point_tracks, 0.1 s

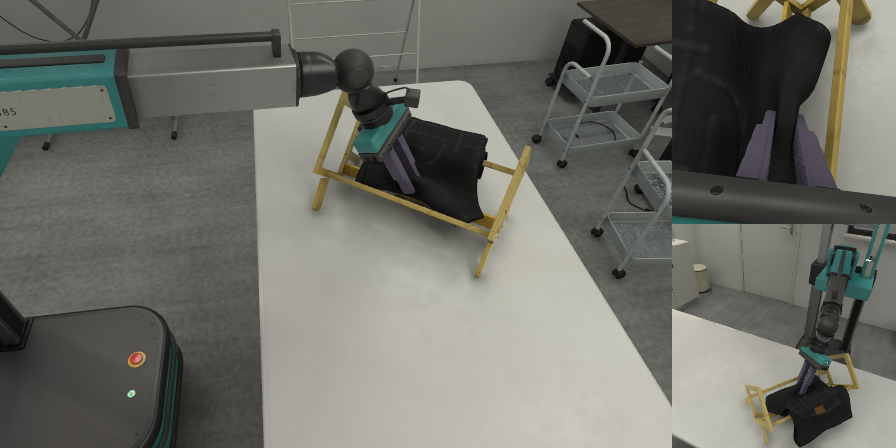R 152 -85 979, 46 65 60, -49 75 -44, 21. Camera 742, 0 -69 -73
0: (386.3, 136.5, 0.907)
1: (413.9, 174.2, 0.988)
2: (405.5, 188.6, 0.970)

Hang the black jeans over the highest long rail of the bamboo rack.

0: (386.5, 138.9, 0.911)
1: (412.0, 179.3, 0.989)
2: (405.5, 190.0, 0.974)
